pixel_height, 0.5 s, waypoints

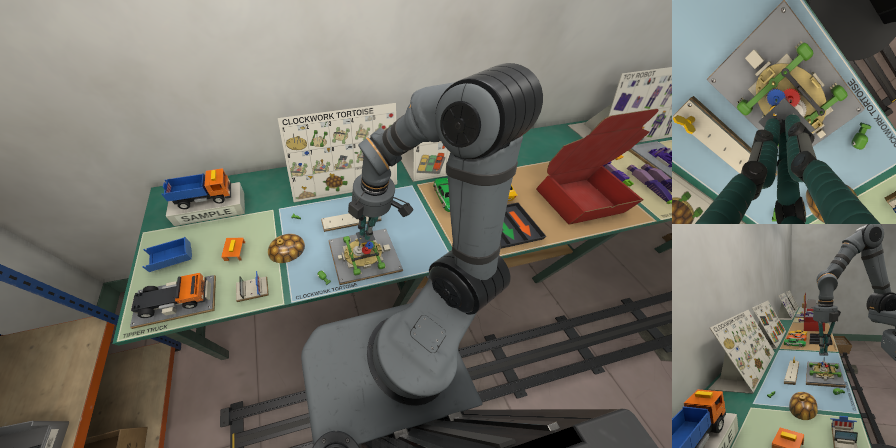R 90 644 429, 0 100 0, 25 0 -97, 8. Base. Head -13 54. Camera 768, 0 81 58, 100 0 0

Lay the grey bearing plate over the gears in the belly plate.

R365233119500500500492 B500500500
